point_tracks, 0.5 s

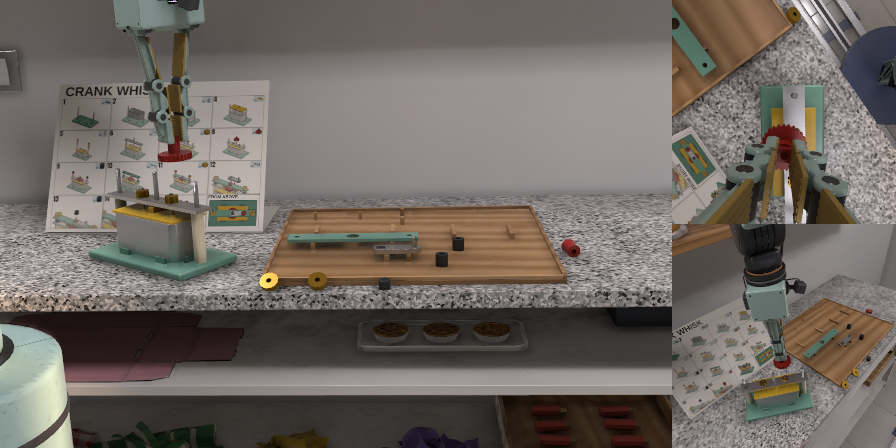R -267 -157 1557, 6 96 26, -74 22 -64, 13. Base. Camera 492, -3 -96 -27
0: (163.2, 52.9, 1.526)
1: (179.8, 125.5, 1.568)
2: (162.4, 128.7, 1.547)
base: (0.000, 0.000, 0.000)

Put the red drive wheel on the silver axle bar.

0: (143.6, 61.0, 1.538)
1: (155.4, 133.4, 1.579)
2: (146.1, 135.5, 1.564)
